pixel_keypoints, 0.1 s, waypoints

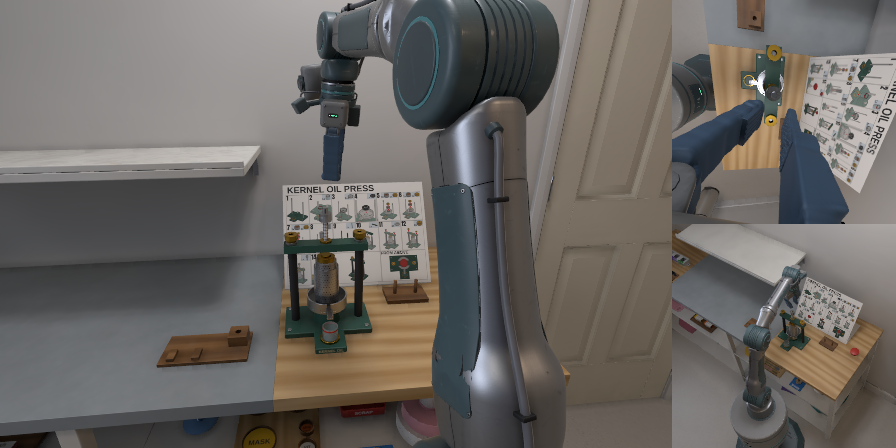R -6 -109 731, -6 88 47, 11 -46 88, 26. Base. Camera 515, -1 -94 -35

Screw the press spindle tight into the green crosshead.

R500321489497418482496405496 B500501500
